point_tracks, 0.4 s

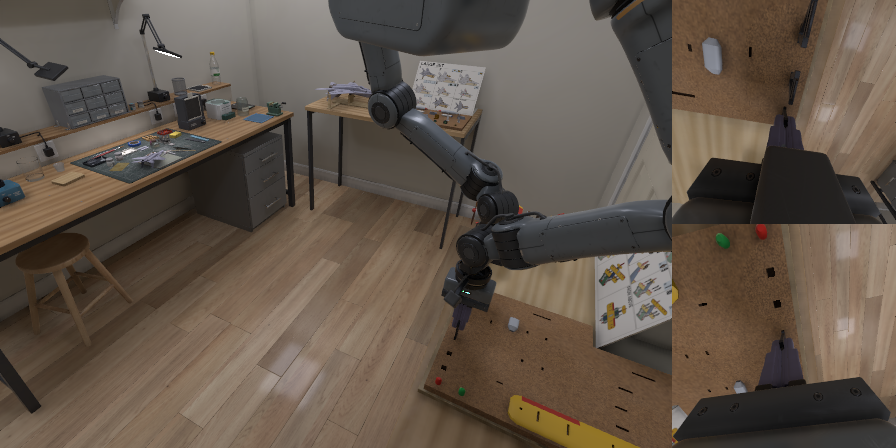R 275 216 838, -1 84 55, -87 -28 41, 4. L 359 138 960, -2 84 54, -87 -28 41, 4. Base. Camera 1534, 1 -84 -55
0: (469.8, 279.4, 0.773)
1: (464.3, 322.3, 0.833)
2: (453.5, 318.1, 0.843)
10: (487.1, 238.5, 0.895)
11: (471.2, 275.5, 0.964)
12: (480.8, 278.7, 0.955)
base: (0.000, 0.000, 0.000)

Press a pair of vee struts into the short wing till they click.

0: (473.4, 267.3, 0.757)
1: (466.5, 311.5, 0.818)
2: (457.3, 308.1, 0.826)
10: (490.6, 227.0, 0.882)
11: (475.1, 265.6, 0.951)
12: (483.3, 268.1, 0.943)
